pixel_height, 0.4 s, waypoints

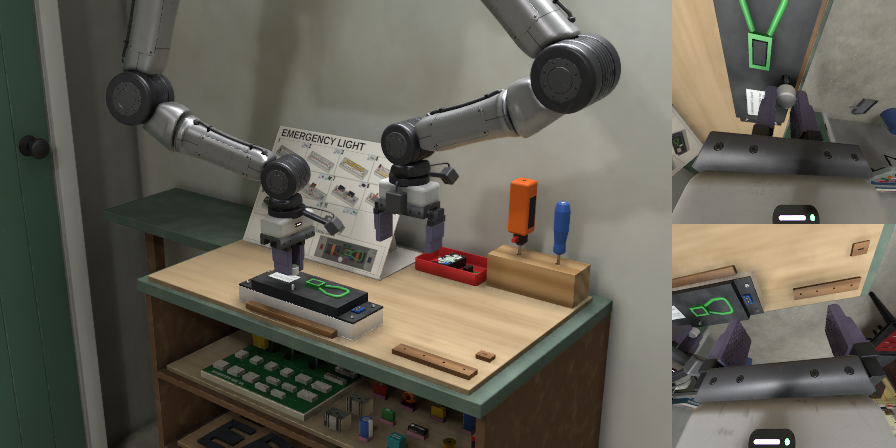R 119 534 1469, 0 100 -1, 78 -1 -63, 94. L -98 623 1572, 0 100 0, -64 0 -77, 21. Base. Camera 737, 0 33 95, 100 1 0

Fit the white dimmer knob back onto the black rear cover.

R408237203 L288270103500500500479
